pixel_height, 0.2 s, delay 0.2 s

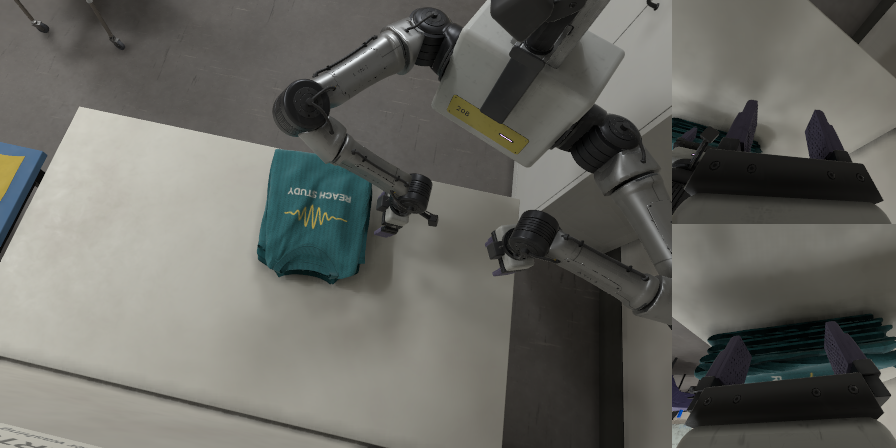R 168 1060 404, -28 96 4, -14 0 -99, 92. L 414 938 256, 0 100 0, 13 0 -99, 60. Base. Camera 1138, 3 94 34, 100 -3 0

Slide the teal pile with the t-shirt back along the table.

R375220025500500500500 L497256200 B500500500
